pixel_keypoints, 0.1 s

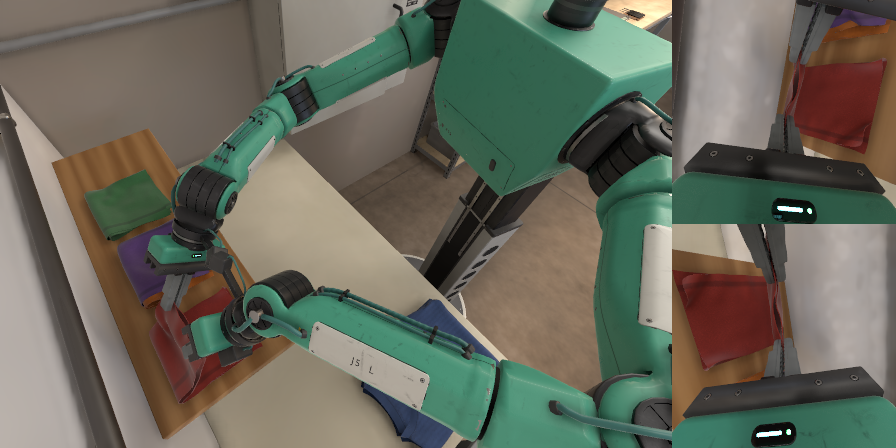R -288 135 552, -40 89 22, -54 -3 -84, 3. L -228 200 505, -75 47 46, 54 3 84, 3. Base. Camera 1776, 5 -58 -81

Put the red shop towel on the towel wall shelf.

R368523532353609528338613521 L415642537375676531361683523 B500500500
